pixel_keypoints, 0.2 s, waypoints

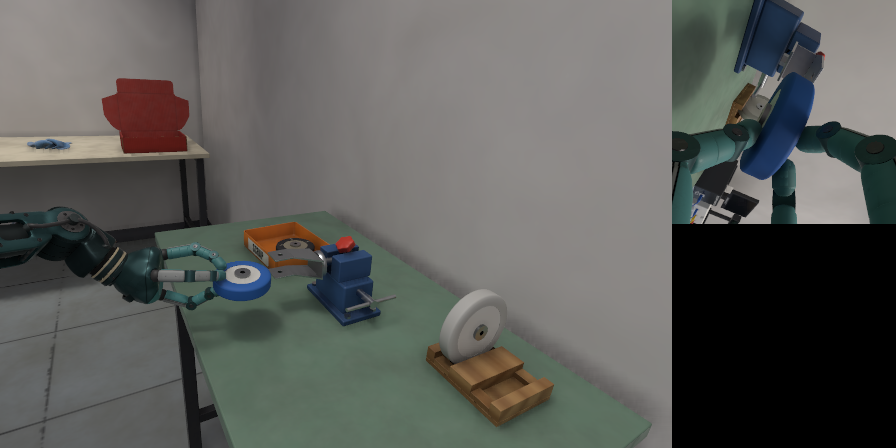R -203 89 672, 96 4 26, 14 -91 -39, 25, tips 0 -28 153, 15 9 150, -15 9 149. Base. Camera 446, 6 -93 -36

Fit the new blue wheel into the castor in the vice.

R307574520381577520381555531t500529487i479486485m520487486 B500500500
